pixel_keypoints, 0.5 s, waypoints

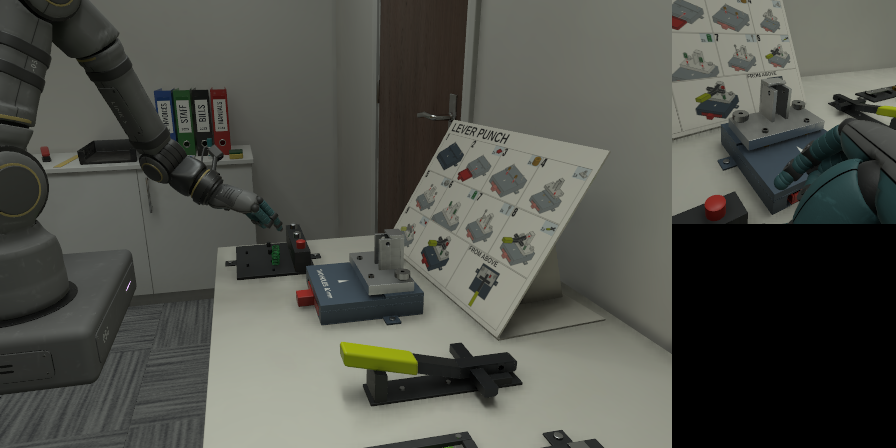R -121 2 916, 51 59 62, 72 11 -69, 19, tips 13 17 104, 13 61 105, 5 36 63. Base. Camera 385, -1 -95 -31

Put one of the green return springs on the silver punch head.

R381477538418523539429531539t500500500i500500500m500500500 B500500500
